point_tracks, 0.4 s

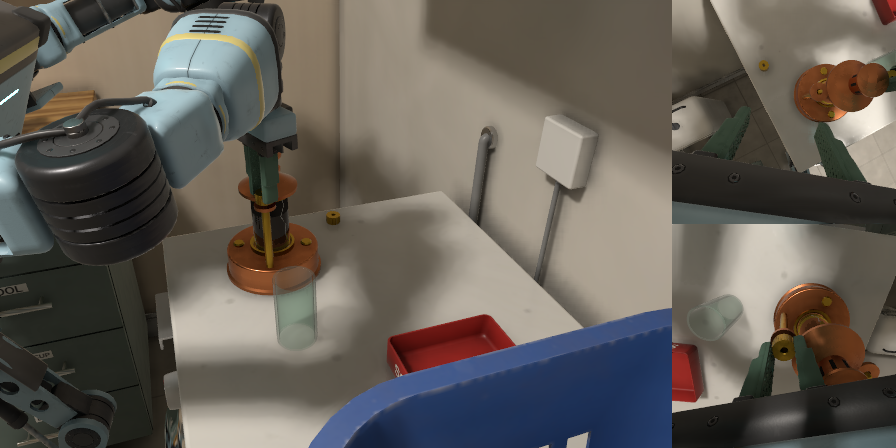R -100 -47 771, 1 85 52, -62 -41 67, 23. L -141 -202 897, 39 85 35, -35 49 -80, 72. Base. Camera 537, -1 -85 -52
0: (255.7, 104.6, 0.708)
1: (271.0, 194.4, 0.756)
2: (254.5, 182.9, 0.785)
10: (212.6, 23.9, 0.855)
11: (233.1, 106.3, 0.861)
12: (260.5, 88.4, 0.934)
base: (0.000, 0.000, 0.000)

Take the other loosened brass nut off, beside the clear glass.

0: (255.2, 100.1, 0.705)
1: (272.1, 187.3, 0.761)
2: (252.6, 182.2, 0.774)
